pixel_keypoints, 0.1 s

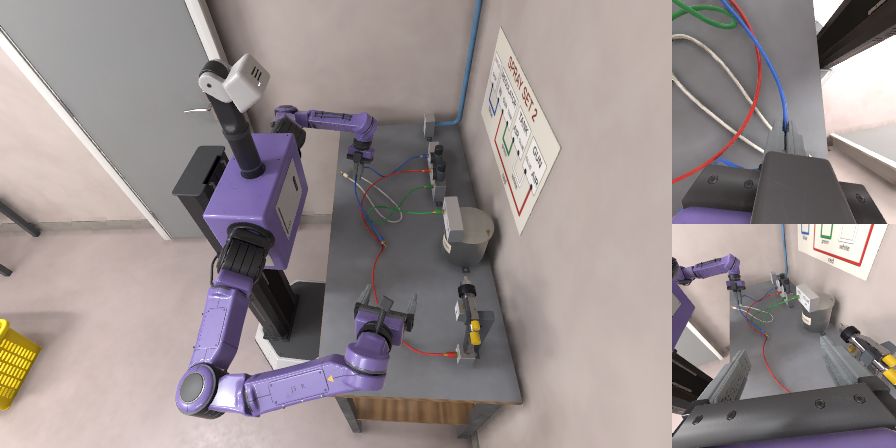R 125 166 815, 35 -43 83, 94 14 -32, 94. L 84 -189 1416, -10 83 55, -93 -28 24, 6. Base. Camera 1080, -12 -62 -77

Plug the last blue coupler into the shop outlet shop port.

R540660500 L522372537515415530518416531 B500500500
